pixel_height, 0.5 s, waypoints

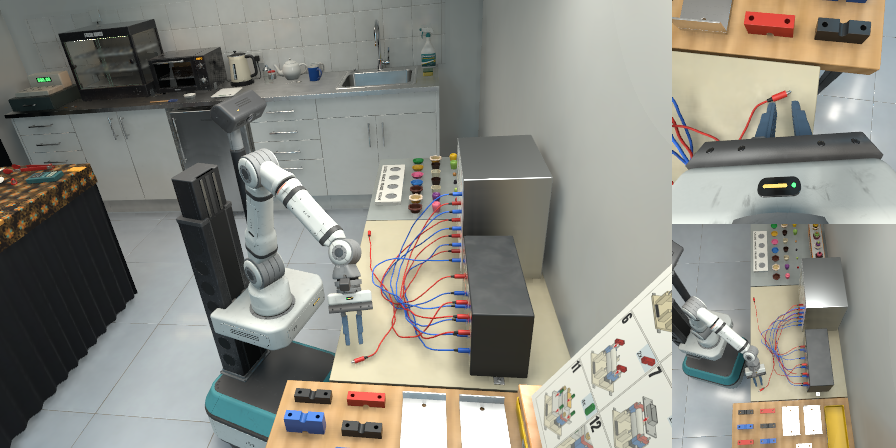R -49 863 928, 1 82 -57, -100 -1 -3, 21. Base. Camera 909, -5 49 87, 99 11 0

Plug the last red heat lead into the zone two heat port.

R353340041500523500500
